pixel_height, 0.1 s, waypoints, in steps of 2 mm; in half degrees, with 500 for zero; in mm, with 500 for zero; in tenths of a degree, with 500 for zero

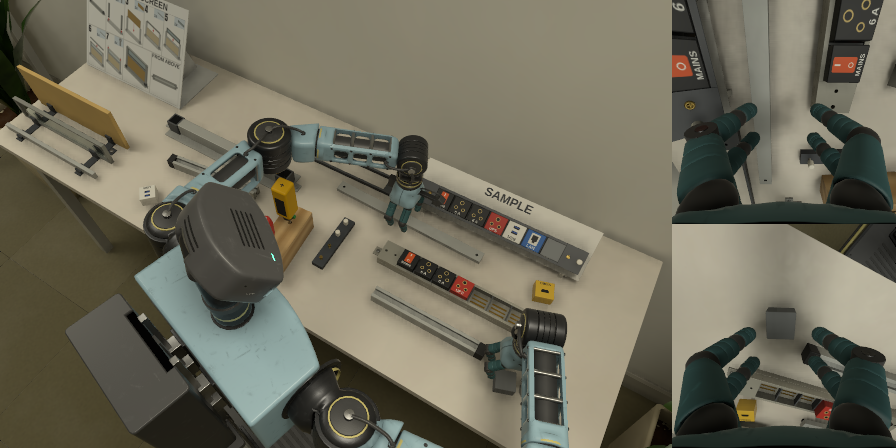R 330 1095 341, 0 100 1, -99 0 17, 57, tips 19 -37 131, 19 37 131, -19 37 131, -19 -36 131. L 136 1090 730, 0 100 -1, -53 -1 -85, 55, tips 19 35 131, 19 -36 131, -19 -36 131, -19 35 131. Base. Camera 1902, -3 84 54, 100 3 0

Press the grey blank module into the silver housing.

R509375394499502500499t500500500i500500500m500500500r500500500 L403213406t500500500m500500500r500500500 B500500500
